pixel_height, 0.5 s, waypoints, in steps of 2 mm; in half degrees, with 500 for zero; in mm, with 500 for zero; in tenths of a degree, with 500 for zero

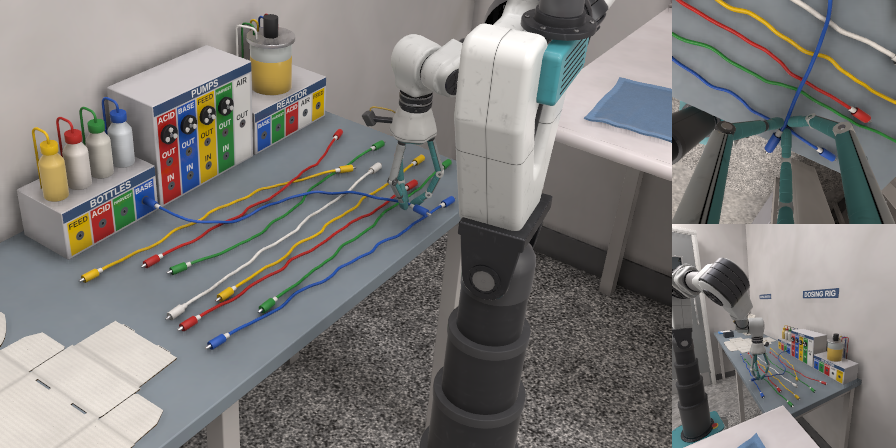R 167 969 1542, 0 100 0, 64 0 77, 7, tips 0 -7 200, 9 7 200, -8 9 198. Base. Camera 1795, 2 55 83, 100 -3 0

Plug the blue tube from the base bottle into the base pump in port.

R410182423500434500493t500509497i490493496m503494498
